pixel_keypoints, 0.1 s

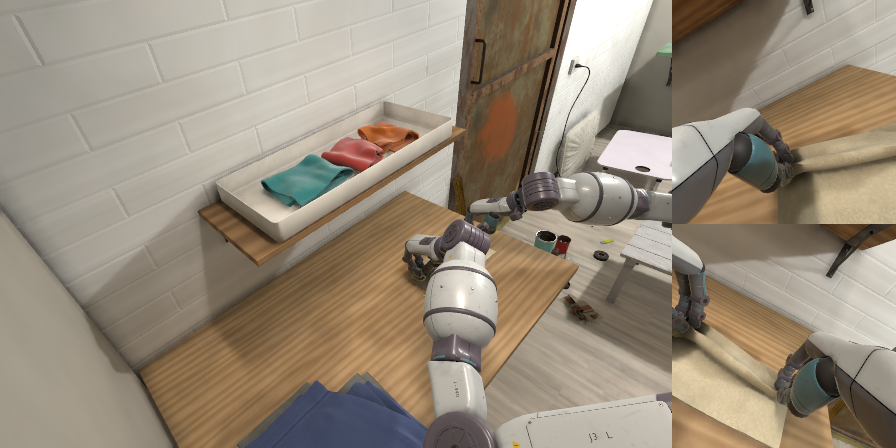R 443 41 1180, -3 79 61, -64 -49 59, 0, tips 22 53 151, 33 67 154, 5 69 154. L 255 131 1096, 11 69 72, 74 43 -53, 0, tips 25 -53 151, 33 -71 155, 6 -66 153. Base. Camera 844, -11 -78 -61

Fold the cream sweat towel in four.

R649472501641520501635516501t500502498i497498499m501500499 L588525501589568498581561502t498497499i497506498m500498500 B500500500
